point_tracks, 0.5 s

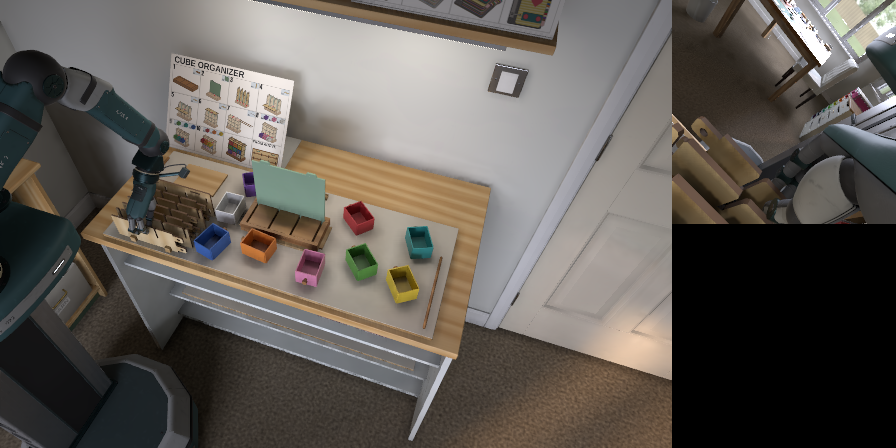R -511 7 1312, -15 61 78, -32 72 -62, 7, tips 15 36 125, 21 58 125, 4 58 125. Base. Camera 1108, 3 -65 -76
0: (137.9, 196.7, 1.218)
1: (148.3, 222.0, 1.320)
2: (142.7, 229.2, 1.303)
3: (0.015, 0.036, 0.125)
4: (0.021, 0.058, 0.125)
5: (0.004, 0.058, 0.125)
base: (0.000, 0.000, 0.000)

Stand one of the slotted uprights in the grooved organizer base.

0: (137.9, 196.6, 1.218)
1: (147.6, 222.9, 1.318)
2: (143.5, 228.2, 1.305)
3: (0.015, 0.042, 0.125)
4: (0.021, 0.054, 0.125)
5: (0.003, 0.056, 0.125)
